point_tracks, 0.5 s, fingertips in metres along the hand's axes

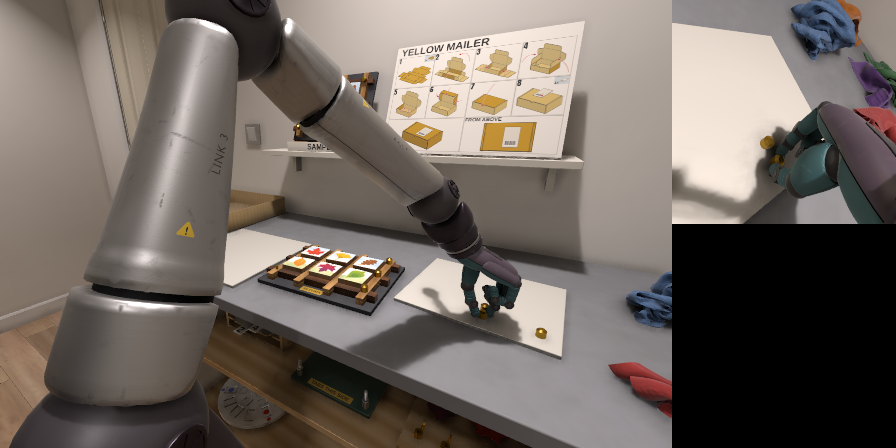R 266 155 541, 1 96 29, 100 0 -3, 3, tips 15 33 124, 16 58 125, 7 44 72, -10 40 64, -21 40 58. Base. Camera 1153, -1 -96 -30
0: (492.3, 246.7, 0.507)
1: (476.2, 308.8, 0.542)
2: (489.0, 308.9, 0.541)
3 thumb: (0.015, 0.033, 0.124)
4 index: (0.016, 0.058, 0.125)
5 middle: (0.007, 0.044, 0.072)
6 ring: (-0.010, 0.040, 0.064)
7 little: (-0.021, 0.040, 0.058)
base: (0.000, 0.000, 0.000)

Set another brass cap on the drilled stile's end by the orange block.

0: (471.6, 218.6, 0.507)
1: (457.8, 282.8, 0.541)
2: (468.6, 282.3, 0.542)
3 thumb: (0.016, 0.045, 0.121)
4 index: (0.018, 0.048, 0.122)
5 middle: (0.007, 0.044, 0.067)
6 ring: (-0.010, 0.040, 0.059)
7 little: (-0.021, 0.040, 0.054)
